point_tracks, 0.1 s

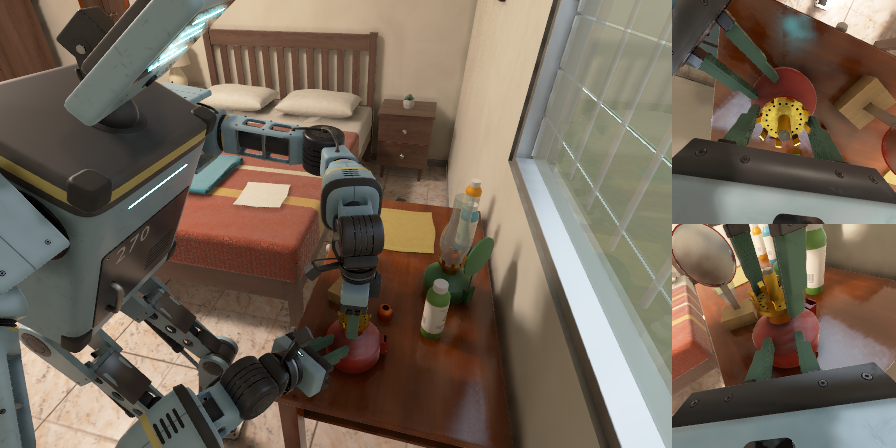R -1 243 743, 65 -6 76, 72 39 -58, 30. L 36 190 753, -2 82 57, 13 -56 82, 66. Base. Camera 683, 0 -83 -56
0: (289.9, 366.3, 0.652)
1: (325.6, 338.2, 0.758)
2: (343.5, 352.6, 0.729)
10: (356.3, 272.7, 0.684)
11: (355.0, 301.4, 0.788)
12: (351.0, 334.2, 0.718)
base: (0.000, 0.000, 0.000)

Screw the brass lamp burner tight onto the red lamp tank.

0: (290.6, 367.9, 0.655)
1: (325.7, 340.5, 0.762)
2: (343.5, 354.9, 0.733)
10: (355.8, 273.0, 0.686)
11: (363.1, 306.9, 0.779)
12: (342.2, 329.9, 0.728)
